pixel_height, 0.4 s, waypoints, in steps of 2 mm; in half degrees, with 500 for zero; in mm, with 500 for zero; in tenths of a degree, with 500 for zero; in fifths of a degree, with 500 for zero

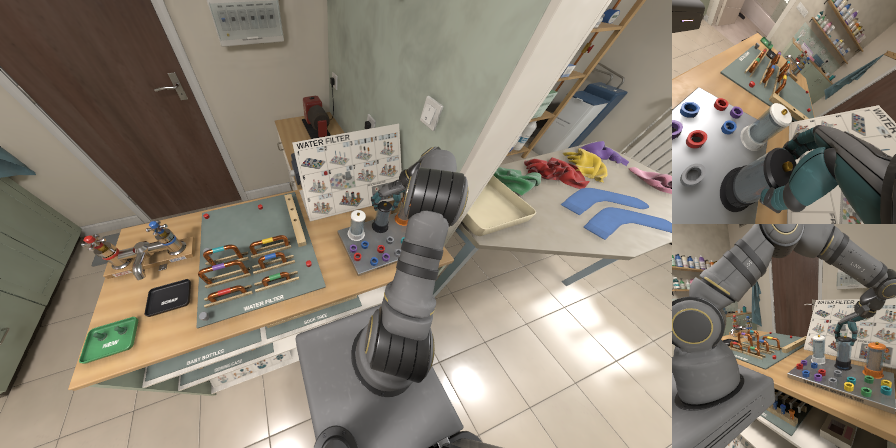R 171 569 534, 0 100 0, -100 0 9, 43, tips 12 13 105, 18 69 106, 3 69 105. Base. Head -19 51. Camera 1545, 0 78 63, 100 0 0

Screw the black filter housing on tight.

R384207488500611500484t503522495i499486498m500493499
